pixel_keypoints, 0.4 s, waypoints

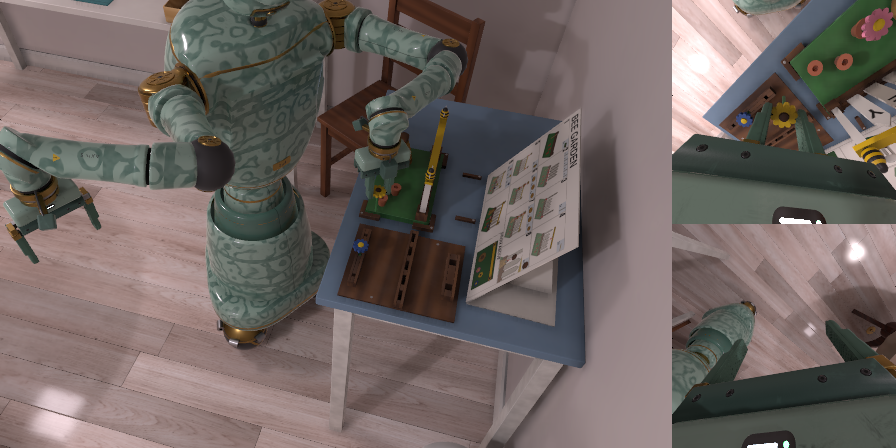R -500 27 1028, -2 65 76, -74 50 -45, 110. L 96 -76 1263, -3 66 75, 93 -25 26, 33. Base. Camera 1038, 3 -65 -76

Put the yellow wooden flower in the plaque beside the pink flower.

R205453500262494500195548500 L566344539569401536551408538 B500500500
